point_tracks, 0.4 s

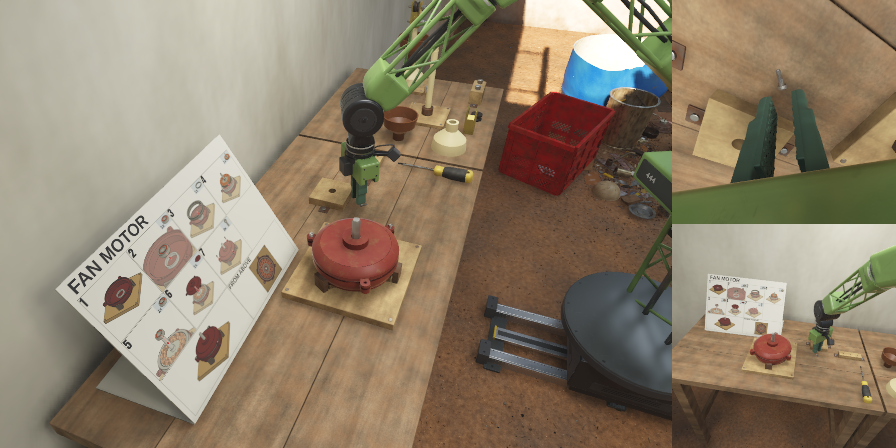R 54 -56 1156, 0 76 65, 39 60 -70, 17. Base. Camera 728, 0 -76 -65
0: (358.8, 158.2, 1.077)
1: (354.1, 195.7, 1.168)
2: (360.4, 204.3, 1.143)
base: (0.000, 0.000, 0.000)

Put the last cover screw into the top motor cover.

0: (358.7, 160.0, 1.081)
1: (354.1, 197.3, 1.172)
2: (360.3, 205.9, 1.146)
